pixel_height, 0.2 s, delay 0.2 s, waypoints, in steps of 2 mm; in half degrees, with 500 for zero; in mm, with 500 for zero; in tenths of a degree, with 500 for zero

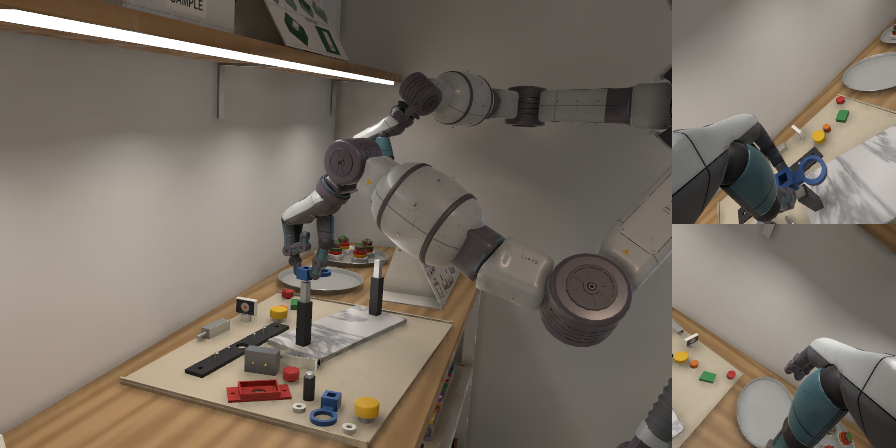R 91 198 1620, 0 100 0, -95 0 30, 119, tips 21 -14 152, 30 130 154, 6 130 155. L -41 328 1214, 1 100 0, 81 -1 -58, 10, tips 21 -37 153, 24 -80 155, 9 -55 79. Base. Camera 1327, 1 19 98, 100 -5 0

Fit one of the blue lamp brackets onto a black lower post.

R367179565t500500500 L305272495500500500490t502487496i502513496m500500500
